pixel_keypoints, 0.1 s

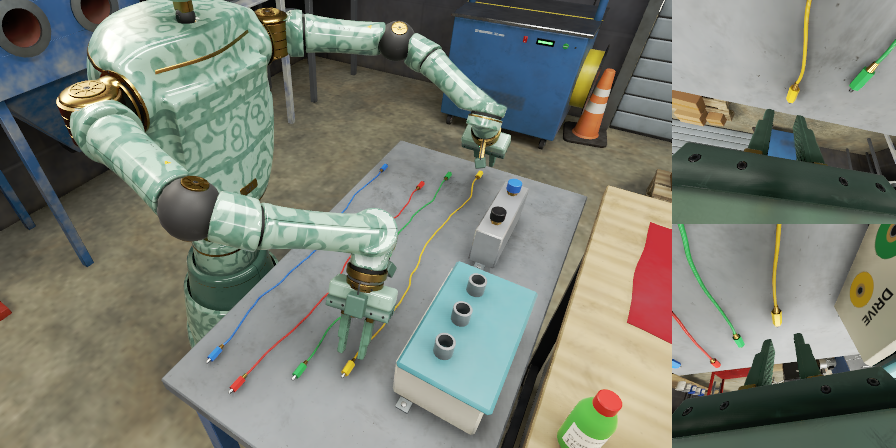R 29 218 779, -16 96 23, 93 23 -30, 27. L 409 -176 1210, 29 37 88, -84 -35 42, 27. Base. Camera 747, -2 -75 -67

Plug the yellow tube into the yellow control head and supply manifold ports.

R528598510503683512527697510 L645374510 B500500500
